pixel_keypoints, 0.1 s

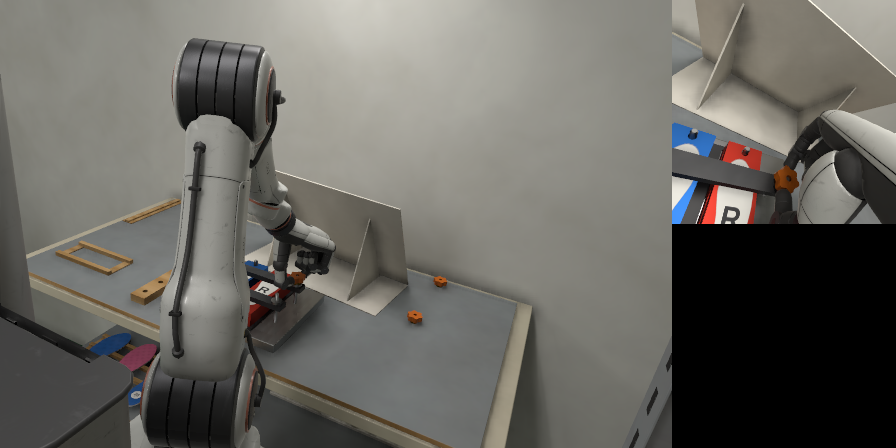R -89 135 1179, -9 90 42, 69 -25 68, 14, tips 20 42 154, 25 91 155, 9 64 89, -15 60 80, -31 60 73. Base. Camera 683, 11 -91 -39

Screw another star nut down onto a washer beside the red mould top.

R464517500457588504464583496t508522491i503480491m500499500r500501499l501500500 B500500500
